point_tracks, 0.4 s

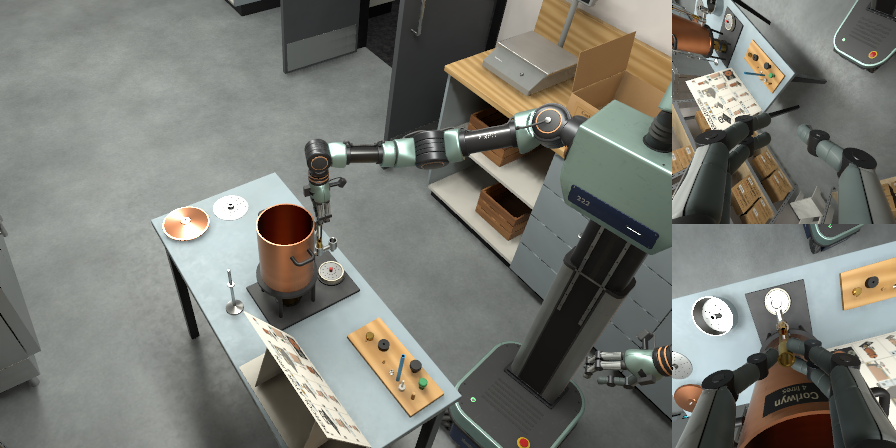R -49 -22 1747, 0 71 70, 38 65 -66, 9, tips 0 -14 145, 12 11 146, -12 14 147. L 587 339 1293, -55 37 75, 77 57 28, 28, tips 0 23 145, 12 -22 147, -12 -22 146. Base. Camera 2363, 3 -69 -73
0: (317.9, 185.9, 1.663)
1: (317.1, 212.7, 1.757)
2: (320.6, 218.9, 1.737)
3: (0.000, -0.014, 0.145)
4: (0.012, 0.011, 0.146)
5: (-0.012, 0.014, 0.147)
10: (646.9, 364.0, 1.203)
11: (602.9, 379.4, 1.300)
12: (589.0, 368.7, 1.287)
13: (0.000, 0.023, 0.145)
14: (0.012, -0.022, 0.147)
15: (-0.012, -0.022, 0.146)
base: (0.000, 0.000, 0.000)

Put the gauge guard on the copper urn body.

0: (317.7, 185.8, 1.663)
1: (313.8, 213.6, 1.754)
2: (323.4, 217.7, 1.741)
3: (0.000, -0.016, 0.145)
4: (0.012, 0.013, 0.146)
10: (646.6, 364.0, 1.203)
11: (602.7, 379.5, 1.300)
12: (588.7, 368.6, 1.287)
13: (0.000, 0.024, 0.145)
